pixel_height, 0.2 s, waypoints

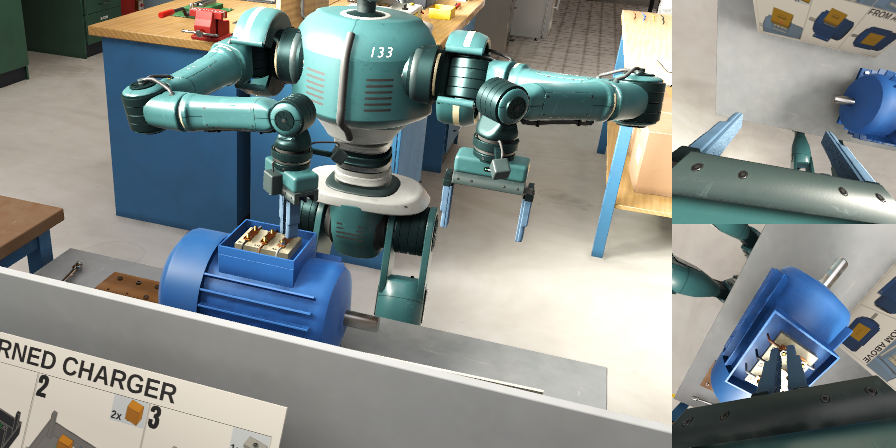R -51 593 1192, -1 100 0, 52 0 -85, 9. L 265 525 1101, -1 100 0, -95 -1 31, 110. Base. Camera 850, 2 44 90, 100 -5 0

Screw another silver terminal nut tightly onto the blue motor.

R289228257500545499491 L481225325 B500500500
